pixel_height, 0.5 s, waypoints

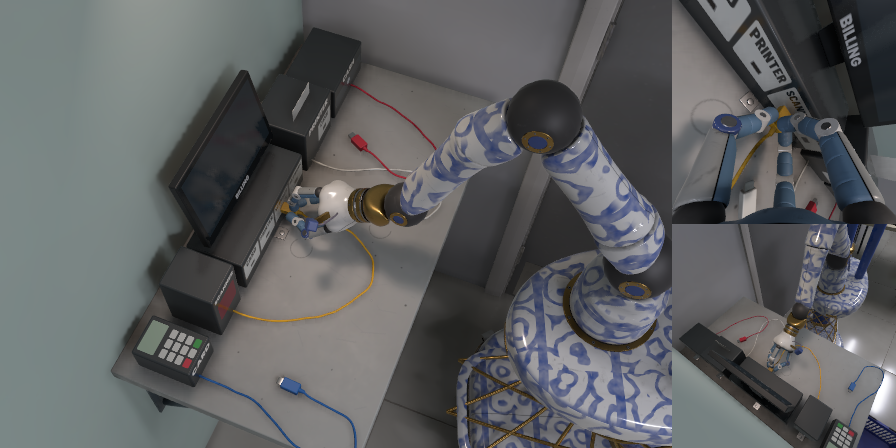R -81 1244 783, -77 55 32, 9 -41 91, 6, tips 0 -16 146, 0 0 139, -14 9 146. Camera 1300, 0 86 51, 100 0 0

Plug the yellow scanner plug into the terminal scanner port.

R294207056500500500494t500509497i502501501m510489494
